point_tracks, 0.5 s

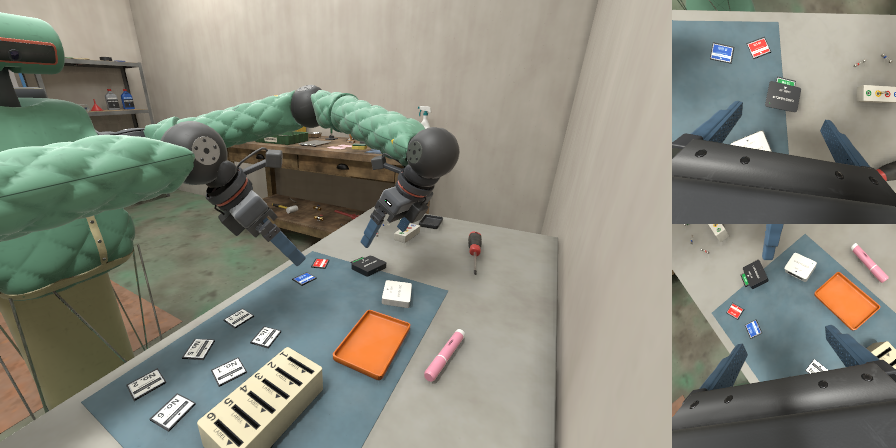R -93 35 574, 52 64 56, 48 32 -81, 110. L 109 19 703, -29 69 66, 75 -26 60, 110. Camera 393, -1 -93 -38
0: (236.3, 195.8, 0.506)
1: (271.1, 230.0, 0.626)
2: (296.9, 257.5, 0.521)
10: (409.2, 190.2, 0.623)
11: (403.4, 223.9, 0.742)
12: (363.9, 240.5, 0.664)

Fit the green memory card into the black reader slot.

done
